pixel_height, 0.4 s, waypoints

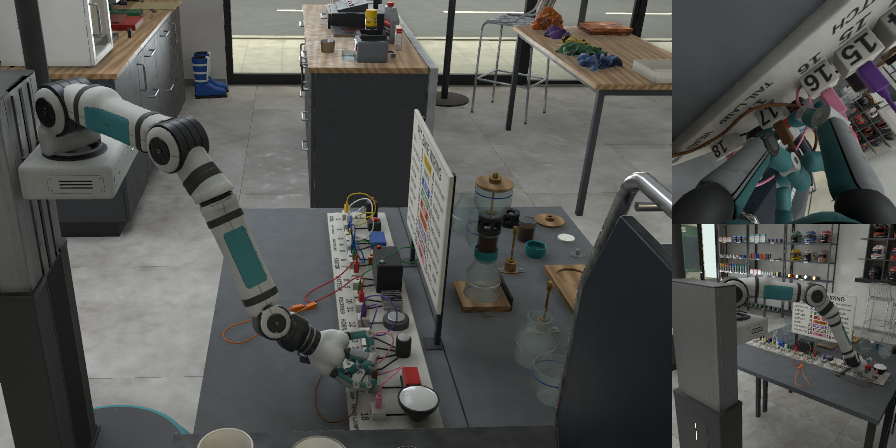R 95 970 1264, 84 54 4, 54 -84 -1, 39, tips 0 28 99, 19 -5 145, 16 21 108, -16 21 108, -19 -6 145. Base. Camera 1022, 1 44 90, 100 -2 0

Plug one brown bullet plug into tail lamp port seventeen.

R366369061502502501499t500500500i500499501m500500500r500500501l500497503 B500500500
